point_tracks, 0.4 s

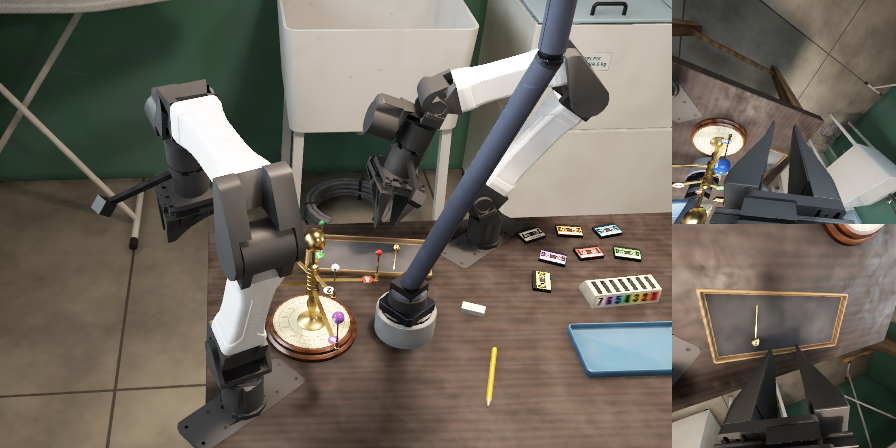R 90 -1 1479, -37 78 51, -90 -17 -39, 29. L -260 10 1264, -4 63 77, -40 -72 57, 24. Camera 946, 4 -80 -59
0: (411.8, 168.8, 1.418)
1: (396.1, 224.8, 1.489)
2: (372.2, 220.0, 1.469)
10: (158.2, 177.2, 1.171)
11: (164.0, 219.4, 1.277)
12: (171.9, 239.8, 1.252)

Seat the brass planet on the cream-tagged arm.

0: (408.0, 170.6, 1.434)
1: (404.0, 229.6, 1.497)
2: (378.0, 225.1, 1.491)
10: (158.2, 177.2, 1.172)
11: (164.1, 219.5, 1.277)
12: (171.9, 239.8, 1.252)
